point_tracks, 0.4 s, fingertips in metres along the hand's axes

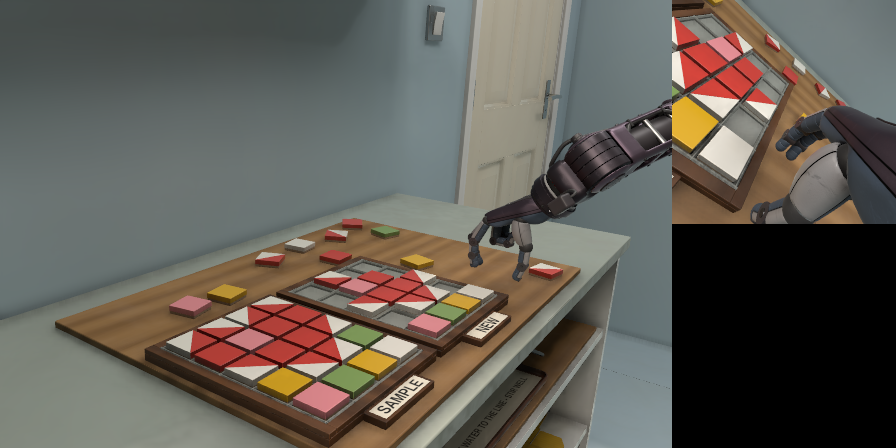R 233 60 913, -11 94 32, -77 -29 57, 51, tips 13 8 105, 20 71 105, 6 71 106, -8 33 55, -18 33 50. Base. Camera 360, 4 -96 -27
0: (512.6, 185.3, 0.874)
1: (518.8, 272.8, 0.893)
2: (474.2, 257.0, 0.933)
3 thumb: (0.013, 0.008, 0.105)
4 index: (0.020, 0.071, 0.105)
5 middle: (0.006, 0.071, 0.106)
6 ring: (-0.008, 0.033, 0.055)
7 little: (-0.018, 0.033, 0.050)
base: (0.000, 0.000, 0.000)

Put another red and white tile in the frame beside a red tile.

0: (541.2, 176.4, 0.942)
1: (550.6, 258.2, 0.955)
2: (508.3, 245.8, 1.000)
5 middle: (0.005, 0.072, 0.106)
6 ring: (-0.009, 0.034, 0.055)
7 little: (-0.018, 0.033, 0.049)
